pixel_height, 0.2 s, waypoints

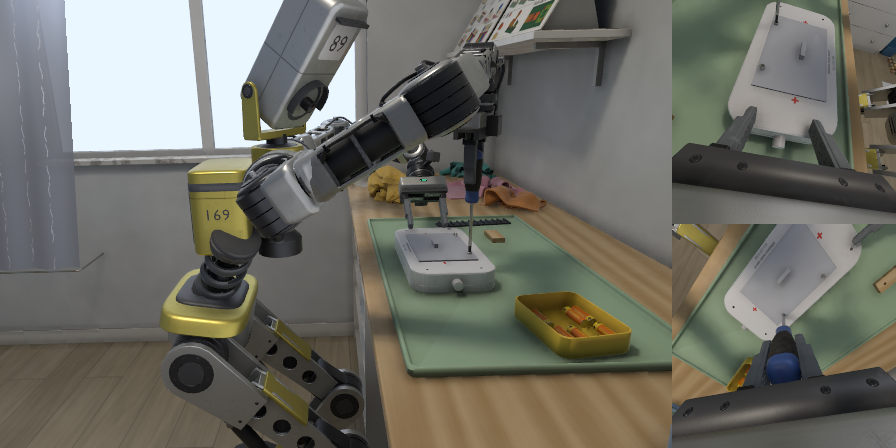R 256 175 947, 0 100 0, 52 0 85, 29. L 209 320 1146, 1 66 -75, -100 0 -2, 70. Base. Camera 383, -1 27 96, 100 2 0

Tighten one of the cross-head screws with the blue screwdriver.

R473176205499603501471 L426224056502501499500 B500500500
